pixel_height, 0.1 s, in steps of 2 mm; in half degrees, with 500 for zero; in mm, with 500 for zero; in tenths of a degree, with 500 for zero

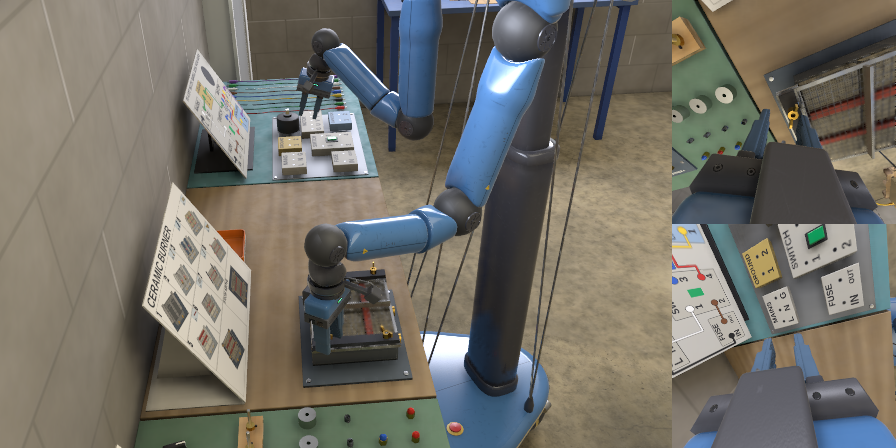R -97 818 1802, -25 95 16, 96 26 -8, 29. L -34 913 962, 0 100 0, 46 0 89, 40. Base. Camera 1841, -1 56 83, 100 2 0

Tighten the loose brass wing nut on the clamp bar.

R308111512 L331344464500494500500 B500500500
